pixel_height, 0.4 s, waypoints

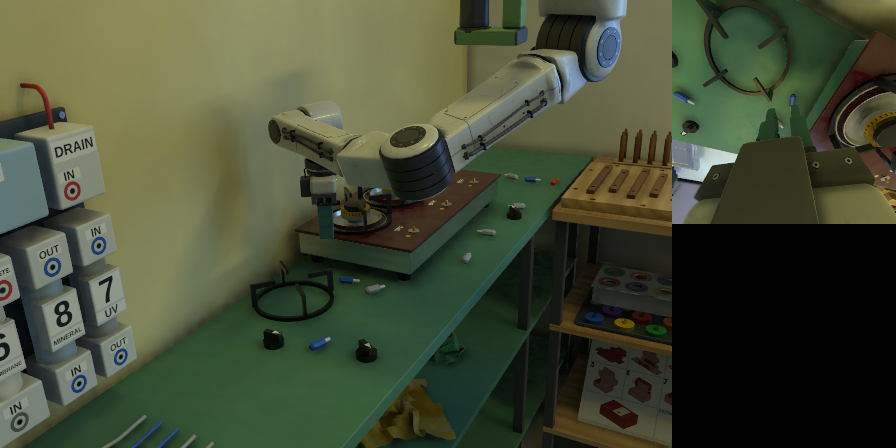R -49 527 1310, 0 100 0, -1 0 100, 20. Base. Camera 658, -2 37 93, 100 6 0

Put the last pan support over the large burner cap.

R313256091500465500500 B500500500
